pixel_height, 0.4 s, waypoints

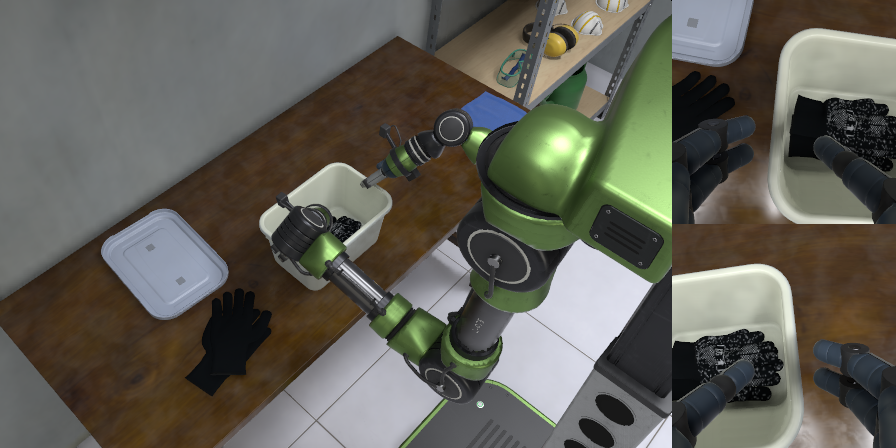R 96 1125 1036, -44 82 37, 70 5 71, 44, tips 0 -31 146, 12 30 147, -12 29 146. L -81 1126 852, -32 88 35, 69 -4 73, 44, tips 0 31 145, 12 -30 146, -12 -30 146. Camera 1303, 1 78 62, 100 -1 0

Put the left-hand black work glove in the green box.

R379169186t500500500i500501500m500500500 L289241184498505500501t500500500i500500500m500500500
